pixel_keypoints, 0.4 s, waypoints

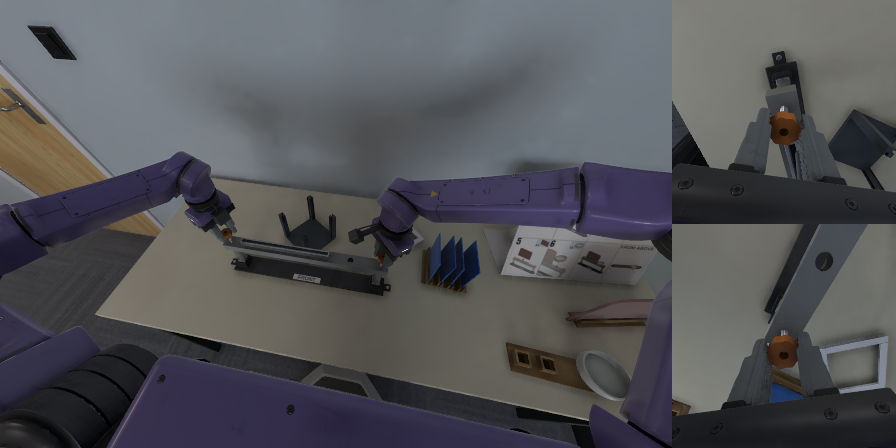R 124 87 591, 0 61 79, -45 -71 54, 28. L -309 24 639, 0 61 79, 54 -67 51, 28. Base. Camera 707, 0 -61 -79

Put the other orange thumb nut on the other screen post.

R555513521550560524542543513 L373473519397509512386522520 B500500500
